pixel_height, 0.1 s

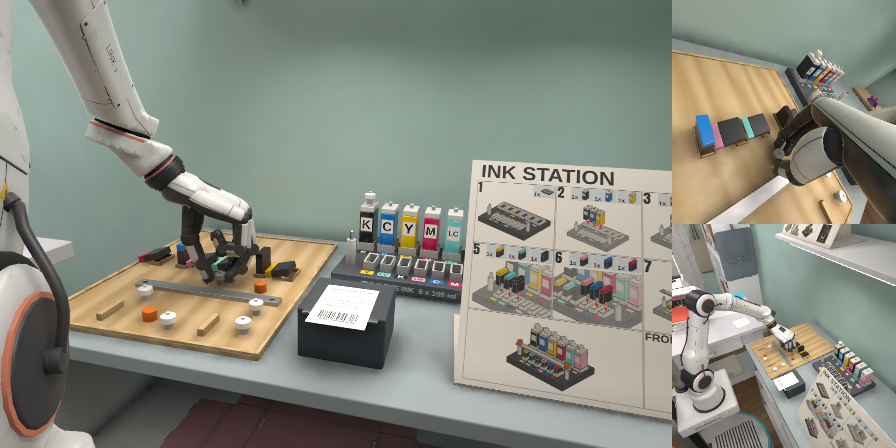R -202 311 742, 1 100 -1, 90 -1 43, 16, tips 21 45 177, 34 84 178, 9 81 178, -14 57 93, -30 56 85. Base. Camera 347, 1 28 96, 100 -2 0

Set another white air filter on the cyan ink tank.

R223258058500498500499t500500500i500501500m500495500l500500500 B500500500
